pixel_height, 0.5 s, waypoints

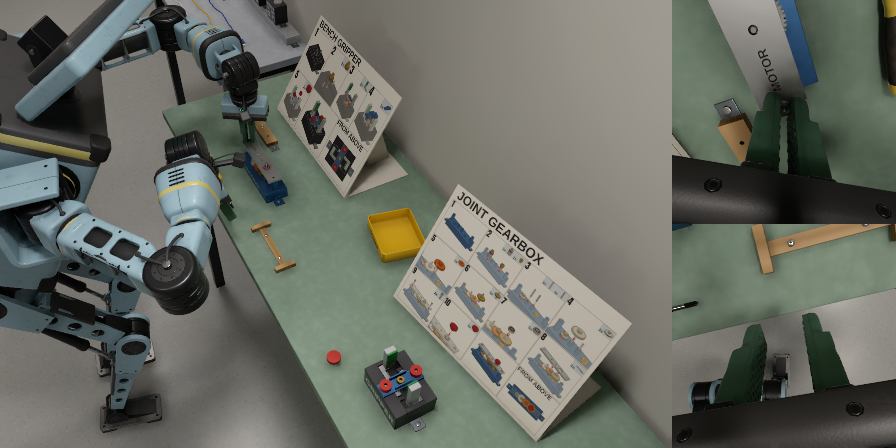R -250 1073 1031, 26 96 12, 45 -1 -89, 29. L -230 1098 1321, -1 100 1, -100 -1 9, 7. Base. Camera 1184, 0 74 68, 100 0 0

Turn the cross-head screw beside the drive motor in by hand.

R227209112 L248136086500628501493 B500500500
